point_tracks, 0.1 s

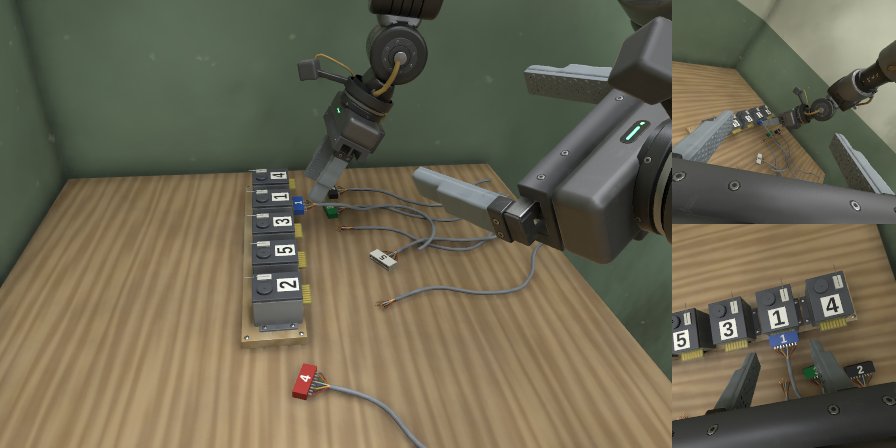R -29 -60 742, -50 76 41, -13 -54 83, 57. L 109 -66 368, -54 -32 78, 72 -65 23, 110. Base. Camera 428, 3 -84 -54
0: (358.5, 109.2, 0.693)
1: (317.7, 194.0, 0.710)
2: (312.3, 168.5, 0.774)
10: (663.8, 171.6, 0.275)
11: (546.1, 76.6, 0.383)
12: (426.2, 188.7, 0.353)
base: (0.000, 0.000, 0.000)

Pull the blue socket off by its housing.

0: (349.3, 125.0, 0.701)
1: (308.6, 207.1, 0.722)
2: (304.4, 182.0, 0.782)
10: (663.8, 171.5, 0.275)
11: (546.3, 76.5, 0.383)
12: (426.2, 188.5, 0.353)
